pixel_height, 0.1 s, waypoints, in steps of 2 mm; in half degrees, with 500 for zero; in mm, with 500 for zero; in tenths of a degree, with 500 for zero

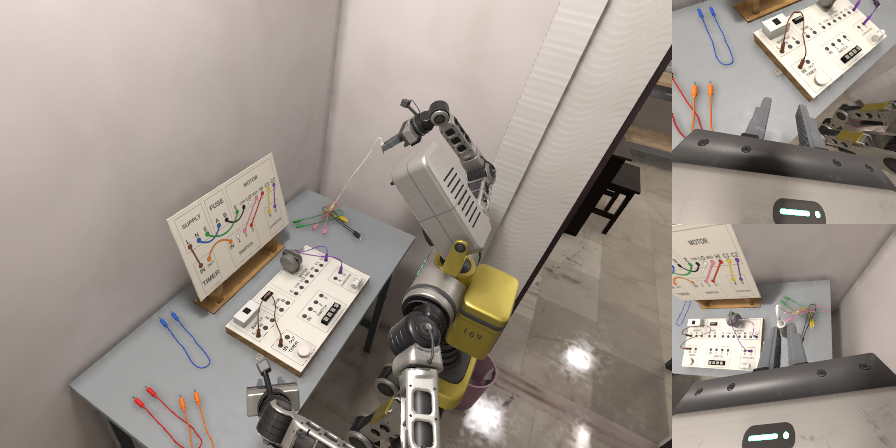R 253 669 1255, -64 74 20, 30 0 95, 11. L -46 941 520, -14 66 74, 98 0 18, 36. Base. Camera 1960, 8 63 77, 99 -12 0

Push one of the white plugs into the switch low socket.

R386144646500501500489 L269382510500499500500 B500500500
